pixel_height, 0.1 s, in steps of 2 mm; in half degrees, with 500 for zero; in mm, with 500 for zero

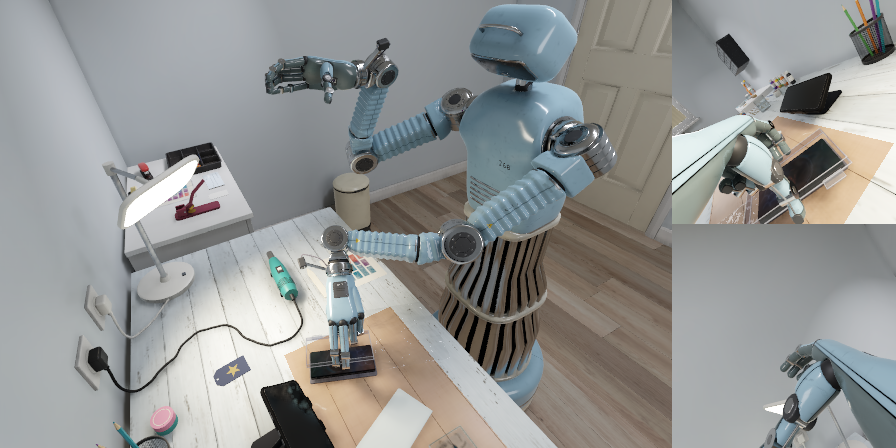R -98 194 803, -27 32 -91, -93 -33 15, 108, tips 16 23 126, 25 155 127, 7 155 127, -11 156 122, -28 156 103. L -54 699 507, -3 100 -9, -8 9 99, 77, tips 16 -41 127, 26 -134 127, 7 -134 127, -10 -63 66, -21 -61 58. Camera 1502, -5 57 82, 100 9 0

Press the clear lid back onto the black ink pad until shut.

R298088654 L339349400501501500497t499499500i500502500m500501500r500500499l501500500
